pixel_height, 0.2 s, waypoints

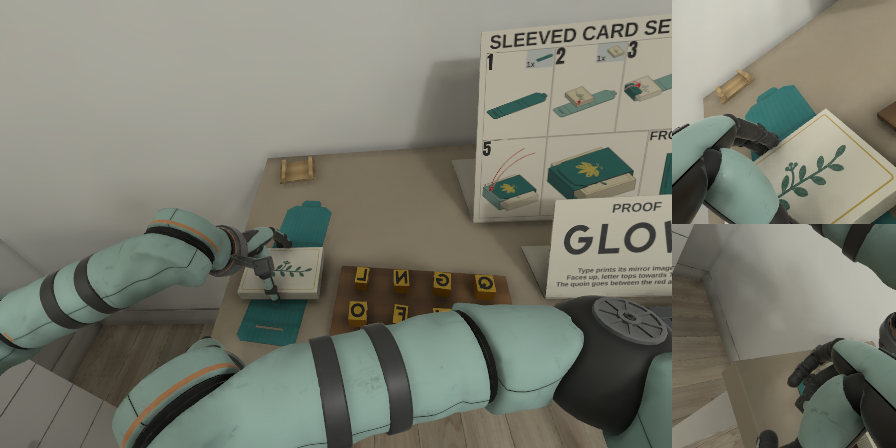R -176 405 141, -1 100 1, -49 -2 87, 28, tips 13 11 90, 13 67 91, 5 36 62. L -132 422 327, 25 97 -2, -8 0 -100, 81, tips 13 12 102, 18 -85 105, 4 -85 105. Base. Head 22 30. Camera 439, -7 70 71, 99 10 0

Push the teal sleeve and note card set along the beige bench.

R224388034500500500499t500500500i500500500m500500501 L281268018500500500488t499487502i500513502m500509500 B500500500
